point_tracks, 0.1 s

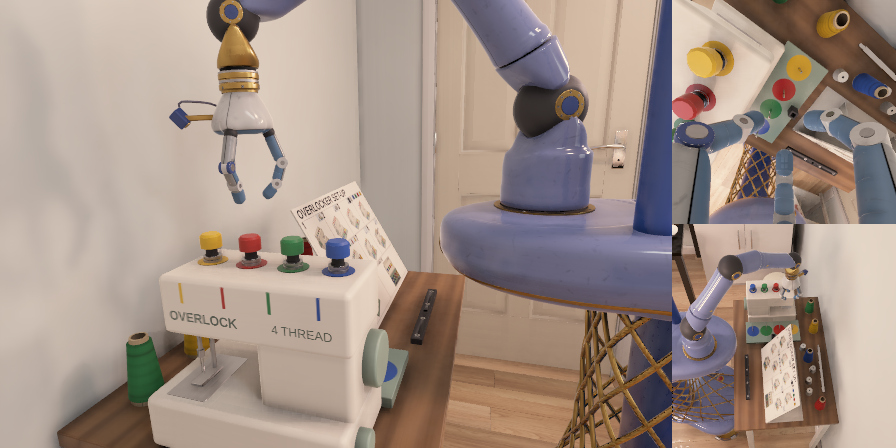R -138 -51 650, 4 97 23, 28 -23 93, 42, tips 0 -29 146, 25 15 147, -25 15 146. Base. Camera 414, -4 -97 -23
0: (240.7, 111.8, 0.623)
1: (238.0, 193.6, 0.621)
2: (256.7, 187.5, 0.679)
3: (0.000, -0.029, 0.146)
4: (0.025, 0.015, 0.147)
5: (-0.025, 0.015, 0.146)
base: (0.000, 0.000, 0.000)

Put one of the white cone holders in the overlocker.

0: (242.6, 122.8, 0.676)
1: (242.6, 198.3, 0.674)
2: (255.4, 192.0, 0.734)
3: (0.000, -0.029, 0.147)
4: (0.026, 0.014, 0.147)
5: (-0.025, 0.015, 0.147)
